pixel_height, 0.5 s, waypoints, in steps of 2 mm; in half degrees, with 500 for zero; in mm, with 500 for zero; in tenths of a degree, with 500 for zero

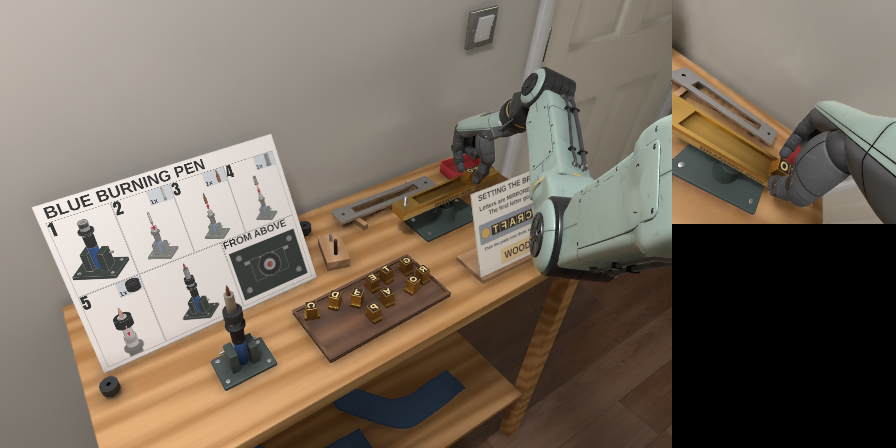R 276 603 910, -1 100 3, -49 -3 87, 17, tips 19 31 149, 20 81 150, 8 52 85, -14 48 78. Base. Camera 1532, -1 63 77, 100 2 0

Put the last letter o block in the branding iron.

R468151498499495499499t500500500i500500500m500500504r500500502 B500500500
